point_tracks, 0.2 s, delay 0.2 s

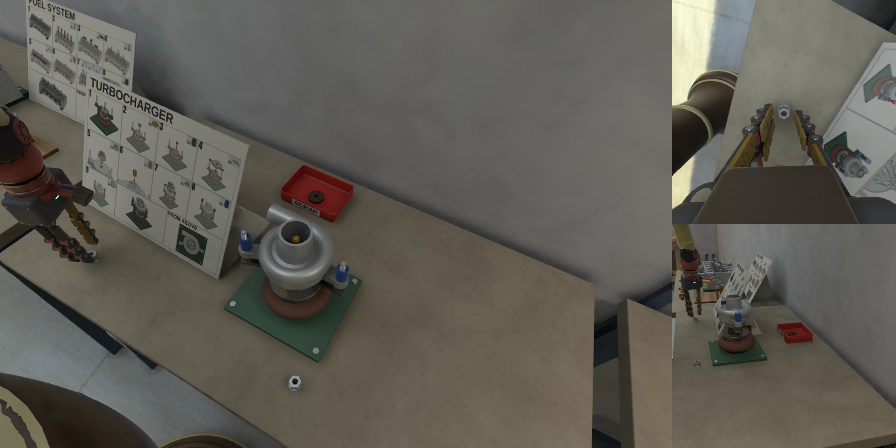R -520 45 707, -9 62 78, 6 -78 63, 33. Base. Camera 672, 9 -62 -78
0: (50.1, 206.3, 0.614)
1: (75.7, 255.6, 0.690)
2: (89.1, 234.6, 0.724)
base: (0.000, 0.000, 0.000)

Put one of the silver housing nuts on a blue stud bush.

0: (55.9, 213.7, 0.629)
1: (80.4, 261.1, 0.706)
2: (93.3, 240.2, 0.739)
